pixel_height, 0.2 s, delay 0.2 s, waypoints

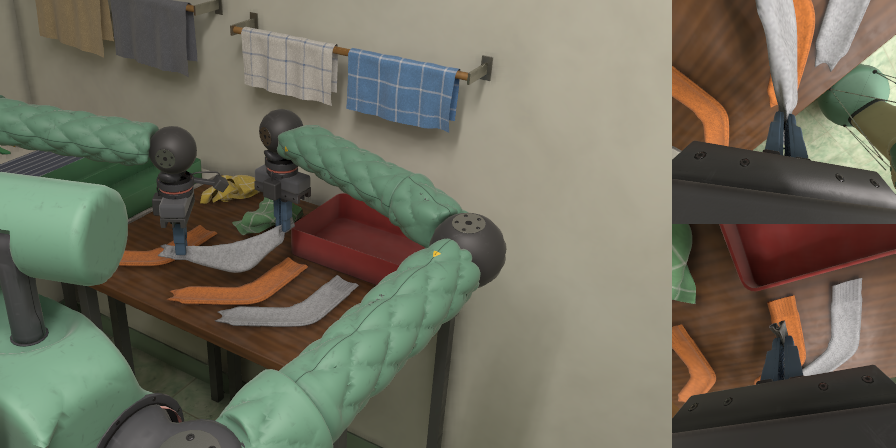R -98 780 1413, 0 100 0, 83 0 -56, 4. L -293 780 1313, 0 100 0, 0 0 -100, 4. Camera 903, 1 48 88, 100 -2 0

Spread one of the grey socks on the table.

R307232123499500500501 L204256123500499499501
